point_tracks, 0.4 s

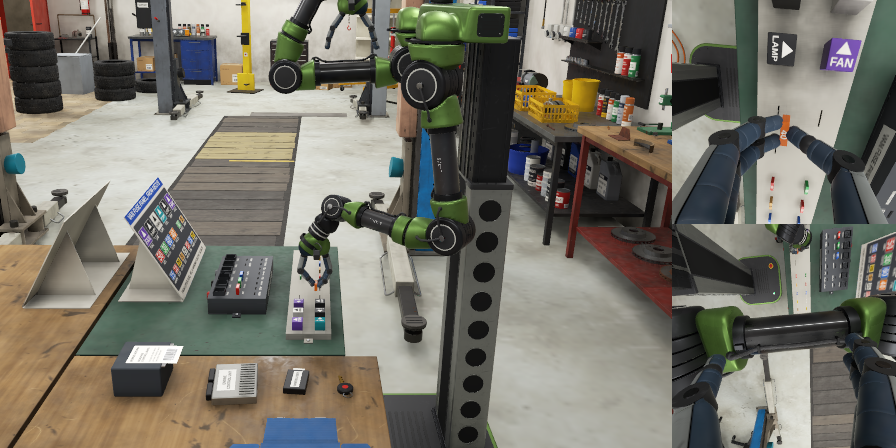R 48 -545 1972, -1 94 34, -100 0 -3, 126, tips 0 -75 146, 12 74 147, -12 74 147. L -58 169 1912, 3 94 34, -100 4 -1, 3, tips 0 11 144, 12 -9 146, -12 -10 146. Base. Camera 1647, 2 -94 -33
0: (351.6, 1.3, 1.931)
1: (374.8, 43.4, 1.974)
2: (326.6, 42.8, 1.970)
3: (0.000, -0.075, 0.146)
4: (0.012, 0.074, 0.147)
5: (-0.012, 0.074, 0.147)
10: (313.4, 242.5, 1.872)
11: (311.2, 280.6, 1.912)
12: (319.1, 280.3, 1.913)
13: (0.000, 0.011, 0.144)
14: (0.012, -0.009, 0.146)
15: (-0.012, -0.010, 0.146)
base: (0.000, 0.000, 0.000)

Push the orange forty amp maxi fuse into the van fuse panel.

0: (351.4, 1.4, 1.932)
1: (374.6, 43.5, 1.974)
2: (326.4, 42.9, 1.970)
10: (281.3, 227.3, 1.896)
11: (280.4, 265.3, 1.936)
12: (287.1, 265.1, 1.937)
13: (0.000, -0.008, 0.134)
14: (0.012, 0.006, 0.139)
15: (-0.012, 0.005, 0.140)
